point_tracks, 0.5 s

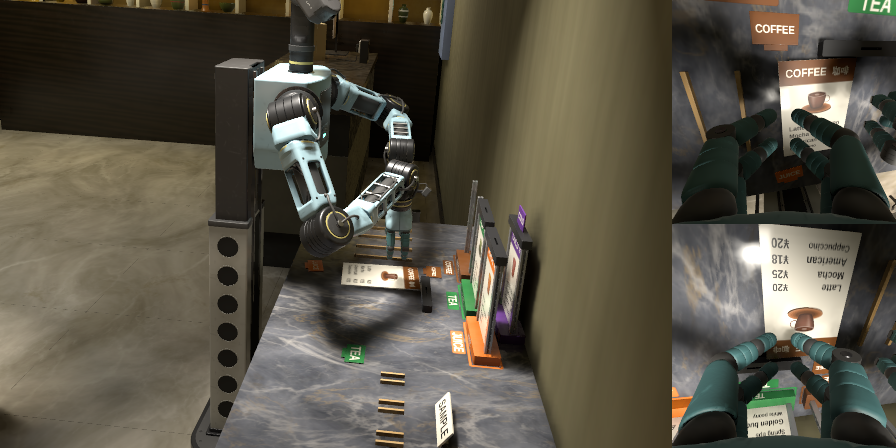R 158 73 1825, -1 87 48, 4 -48 87, 14, tips 19 -15 131, 19 15 131, -19 15 131, -19 -14 131. L 165 15 1954, -6 98 17, -10 17 -98, 14, tips 19 15 131, 19 -15 131, -19 -15 131, -19 15 131. Base. Camera 782, 5 -94 -34
0: (398.3, 210.2, 1.767)
1: (396.0, 254.2, 1.811)
2: (395.5, 247.5, 1.840)
3: (0.019, -0.015, 0.131)
4: (0.019, 0.015, 0.131)
5: (-0.019, 0.015, 0.131)
6: (-0.019, -0.014, 0.131)
10: (397.3, 185.8, 1.933)
11: (393.9, 229.6, 1.937)
12: (394.1, 227.5, 1.971)
13: (0.019, 0.015, 0.131)
14: (0.019, -0.015, 0.131)
15: (-0.019, -0.015, 0.131)
16: (-0.019, 0.015, 0.131)
base: (0.000, 0.000, 0.000)

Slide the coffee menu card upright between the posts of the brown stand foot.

0: (385.9, 215.1, 1.753)
1: (382.2, 258.0, 1.803)
2: (382.3, 250.5, 1.832)
6: (-0.019, -0.016, 0.131)
10: (385.0, 192.7, 1.929)
11: (382.2, 236.6, 1.926)
12: (381.9, 235.0, 1.960)
13: (0.019, 0.016, 0.131)
